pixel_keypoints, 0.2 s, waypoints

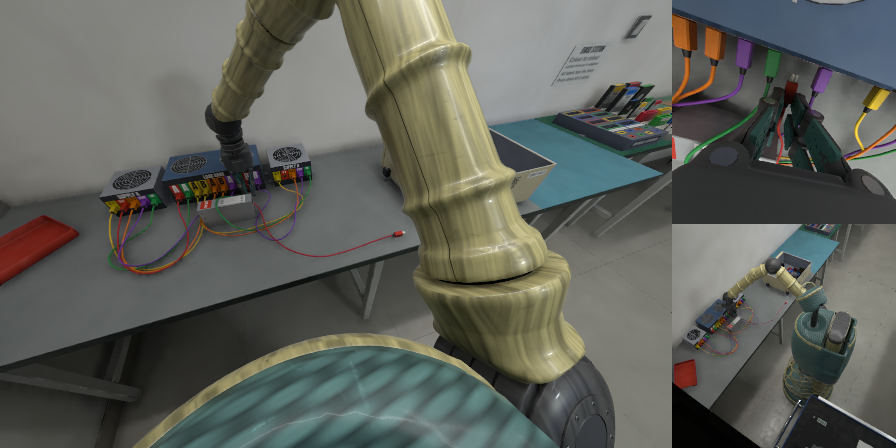R -297 -121 761, 0 69 72, 94 -24 23, 12. Base. Head -27 46. Camera 525, 0 -69 -72

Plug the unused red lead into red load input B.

R401394512409442513415441509 B500500500 E501500
